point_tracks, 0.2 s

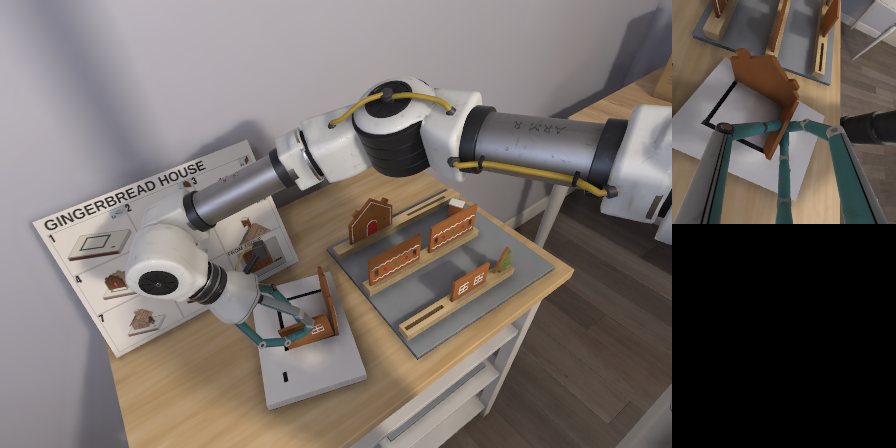R -56 188 703, 61 47 64, 27 63 -73, 1, tips 0 -10 198, 3 3 198, -5 3 197. Base. Camera 691, -9 -72 -68
0: (255.0, 304.7, 0.626)
1: (302.7, 322.3, 0.710)
2: (305.2, 331.8, 0.695)
3: (0.000, -0.010, 0.198)
4: (0.003, 0.003, 0.198)
5: (-0.005, 0.003, 0.197)
base: (0.000, 0.000, 0.000)

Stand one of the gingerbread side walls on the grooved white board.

0: (261.2, 302.5, 0.632)
1: (302.4, 311.9, 0.736)
2: (310.8, 344.7, 0.682)
3: (0.000, 0.029, 0.179)
4: (-0.023, -0.030, 0.176)
5: (0.017, -0.027, 0.179)
